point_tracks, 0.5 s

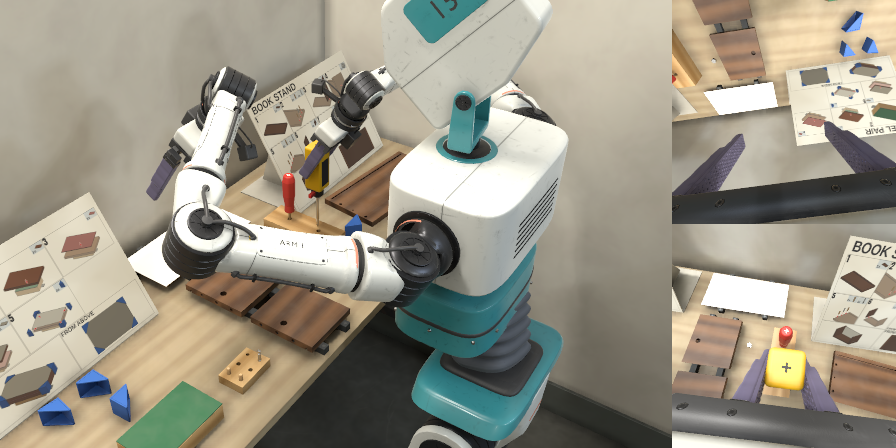R -53 -127 1703, -43 53 73, 55 -49 67, 42. L -287 -92 1417, -48 47 74, -55 49 -67, 128. Base. Camera 1947, 0 -81 -59
0: (334.3, 132.5, 1.615)
1: (303.3, 172.0, 1.682)
2: (319.2, 159.7, 1.724)
10: (202.4, 137.4, 1.328)
11: (151.1, 192.1, 1.367)
12: (206.4, 156.3, 1.467)
base: (0.000, 0.000, 0.000)

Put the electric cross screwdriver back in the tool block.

0: (334.5, 143.9, 1.632)
1: (305.1, 181.5, 1.703)
2: (318.4, 171.1, 1.738)
10: (202.3, 137.6, 1.328)
11: (151.1, 192.2, 1.367)
12: (206.3, 156.4, 1.467)
